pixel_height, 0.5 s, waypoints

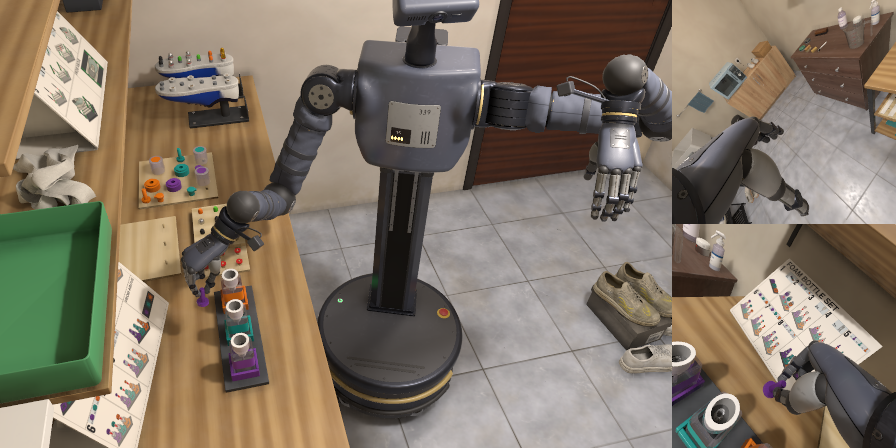R -300 1031 893, -12 98 -14, -83 -18 -53, 0, tips 15 36 124, 16 57 125, 6 45 63, -10 43 56, -22 41 51. L 499 713 866, 0 100 0, 15 0 99, 96, tips 15 12 123, 21 -106 124, 4 -106 125, -13 -107 122, -28 -104 102. Base. Camera 1184, 1 68 74, 100 -1 0

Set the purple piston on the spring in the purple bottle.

R220315175511508493499t502514495i502487495m500500500r500499500l500500500 L593193471 B500500500
